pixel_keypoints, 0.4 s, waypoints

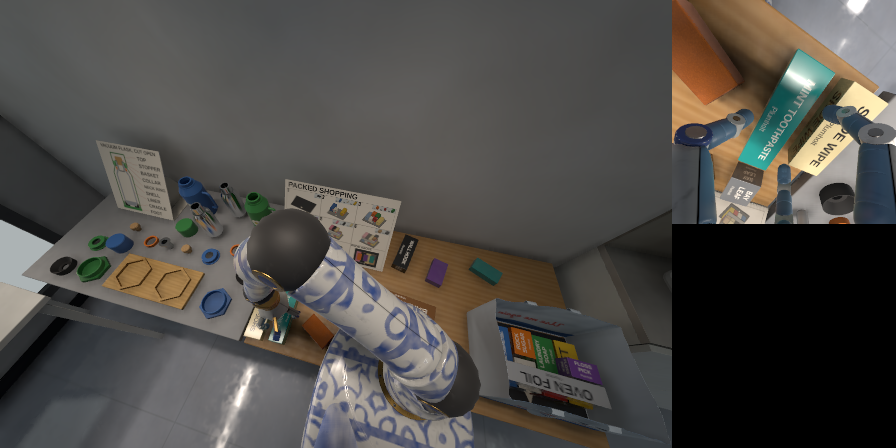R -185 294 747, 0 56 83, -97 -20 13, 91, tips 0 -47 147, 49 28 147, -49 28 147. Base. Camera 848, 0 -57 -82

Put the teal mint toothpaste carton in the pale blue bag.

R440620534464640530431627530t500500500i501500501m500500501 B500500500
